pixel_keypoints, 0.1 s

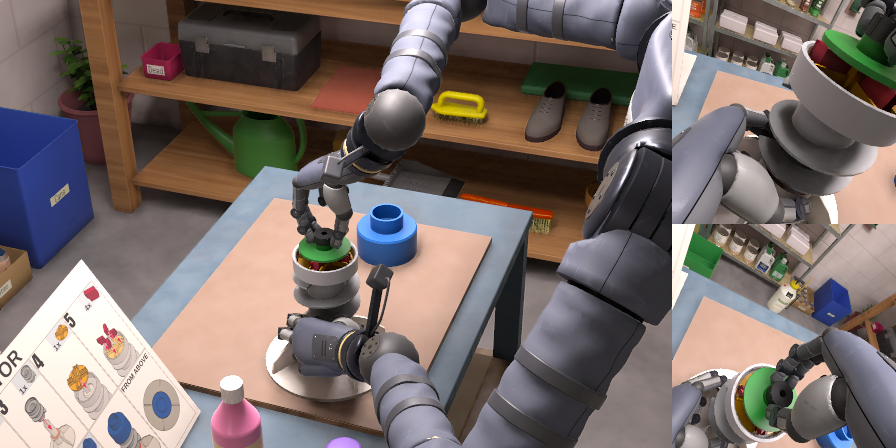R -16 14 1481, 3 83 55, -80 -31 51, 20, tips 14 28 124, 24 62 126, 6 63 125, -10 43 56, -22 42 51. L -10 143 1558, 14 -2 99, 99 5 -14, 59, tips 16 -11 124, 24 -85 125, 7 -85 125, -10 -43 56, -22 -42 51. Base. Camera 1040, -4 -84 -54

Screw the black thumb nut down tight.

R483397501495518503479509498t500502500i500500500m500500499r500500500l500500500 L478667500515655501469650500t500468493i498517498m499517496r500500500l500500500 B500500500
